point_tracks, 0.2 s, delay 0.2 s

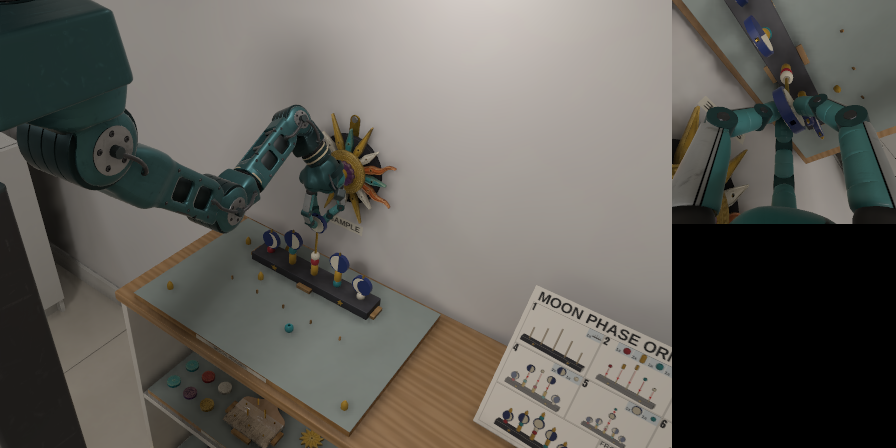R -39 -13 1289, -7 81 58, -99 -11 3, 10, tips 0 -10 150, 17 10 152, -9 5 150. Base. Camera 952, 8 -81 -58
0: (321.3, 172.4, 1.219)
1: (324.6, 218.2, 1.289)
2: (311.8, 216.7, 1.289)
3: (0.000, -0.010, 0.150)
4: (0.017, 0.010, 0.152)
5: (-0.009, 0.005, 0.150)
base: (0.000, 0.000, 0.000)

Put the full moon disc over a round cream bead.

0: (320.9, 176.8, 1.226)
1: (322.2, 221.8, 1.295)
2: (313.5, 220.8, 1.296)
3: (0.000, -0.008, 0.149)
4: (0.007, 0.004, 0.148)
5: (-0.004, 0.002, 0.147)
